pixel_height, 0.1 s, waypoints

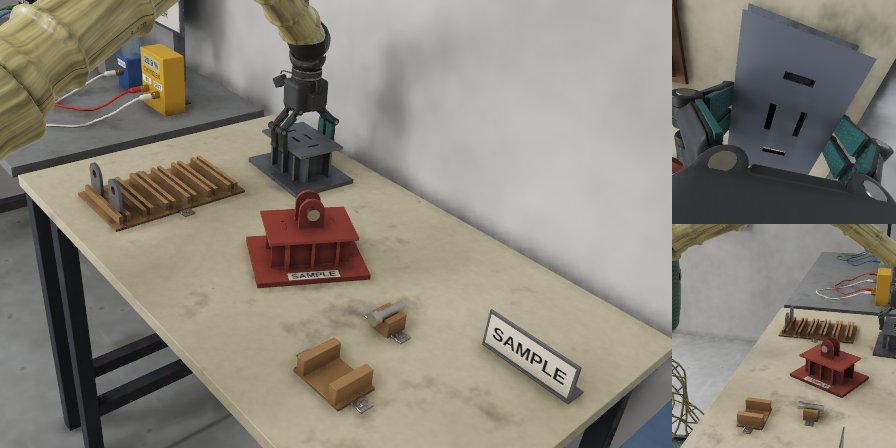R -22 637 1399, 0 100 -1, 81 0 59, 109. Base. Camera 708, 4 51 86, 100 -8 0

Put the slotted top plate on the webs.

R301144068500500500490
